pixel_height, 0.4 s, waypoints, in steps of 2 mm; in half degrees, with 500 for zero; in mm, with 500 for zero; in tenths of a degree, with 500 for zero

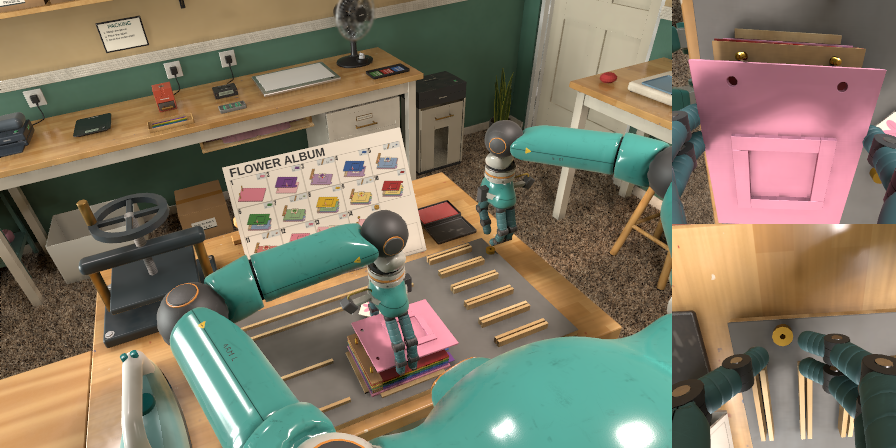R 287 686 861, 0 100 -1, 33 -1 -94, 22, tips 0 -20 145, 12 19 147, -12 19 147. L 30 679 577, 0 100 0, -35 0 94, 116, tips 0 67 146, 12 -66 147, -12 -66 147. Base. Camera 1638, -6 59 81, 100 10 0

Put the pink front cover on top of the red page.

R492232475502499500500t500499500i500500500m500499500 L389336480500500500485t500491501i500506501m500506501 B500500500
